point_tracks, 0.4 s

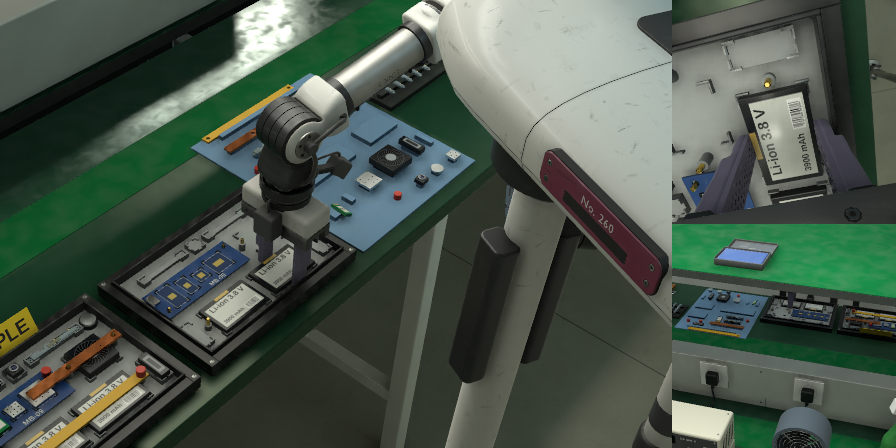R -72 52 1460, -8 74 67, 78 47 -42, 49. Base. Camera 1040, 7 -74 -67
0: (285.4, 194.5, 1.380)
1: (262.0, 249.9, 1.475)
2: (301.0, 274.8, 1.446)
base: (0.000, 0.000, 0.000)

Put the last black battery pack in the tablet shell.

0: (285.7, 185.9, 1.369)
1: (257.9, 239.5, 1.468)
2: (305.7, 269.9, 1.432)
